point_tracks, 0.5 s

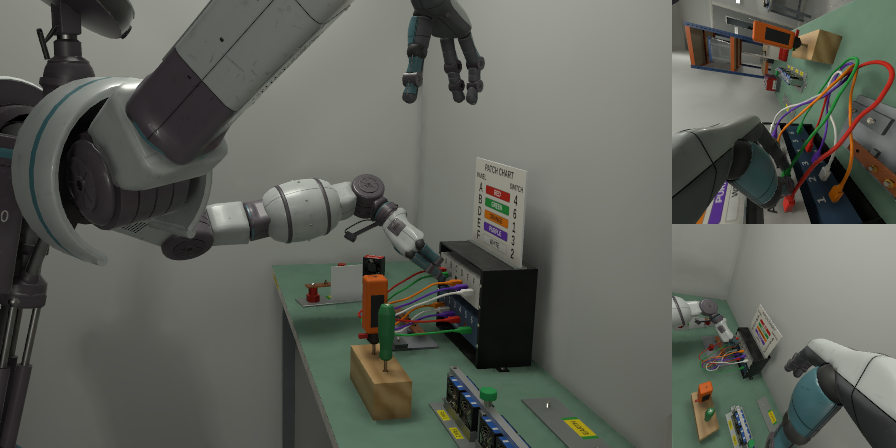R 160 -206 1123, -2 98 19, 69 -13 72, 119, tips 21 -14 152, 30 130 154, 6 130 155. L 238 112 1668, 72 65 23, -17 -15 97, 0, tips 23 -45 152, 27 -72 155, 9 -54 82. Base. Camera 1470, 2 -98 -19
0: (440.5, 11.5, 1.100)
1: (410.0, 91.1, 1.073)
2: (462.0, 91.3, 1.173)
3: (0.021, -0.014, 0.152)
4: (0.030, 0.130, 0.154)
5: (0.006, 0.130, 0.155)
10: (401.4, 237.5, 1.641)
11: (436.2, 270.1, 1.678)
12: (438.9, 272.0, 1.658)
13: (0.023, -0.045, 0.152)
14: (0.027, -0.072, 0.155)
15: (0.009, -0.054, 0.082)
base: (0.000, 0.000, 0.000)

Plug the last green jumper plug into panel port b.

0: (441.6, 11.9, 1.101)
1: (411.1, 91.4, 1.074)
2: (463.0, 91.6, 1.174)
10: (409.0, 237.0, 1.648)
11: (443.6, 269.2, 1.685)
12: (446.4, 271.2, 1.666)
13: (0.026, -0.082, 0.135)
14: (0.032, -0.033, 0.134)
15: (0.009, -0.056, 0.078)
